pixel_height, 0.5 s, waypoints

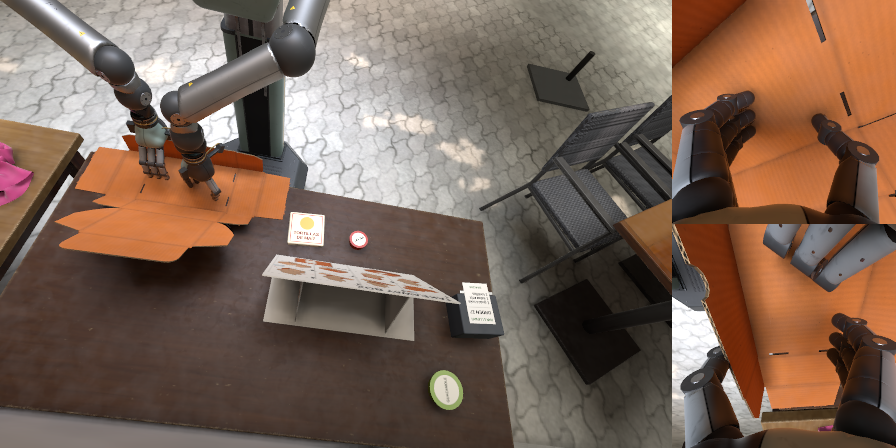R -388 819 619, 1 100 -3, -7 -3 -100, 110, tips 0 -66 144, 23 61 147, 0 61 147, -23 61 147. L -267 863 555, -1 100 0, 77 1 -64, 66, tips 0 42 145, 23 -41 147, 0 -41 147, -23 -42 147. Base. Camera 883, 14 87 47, 99 -16 0

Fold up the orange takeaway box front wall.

R169160020503502503516t500495502i500513499m500513500r500513499 L206188010500501500502t500501501i500498500m500499500r500501500 B500500500
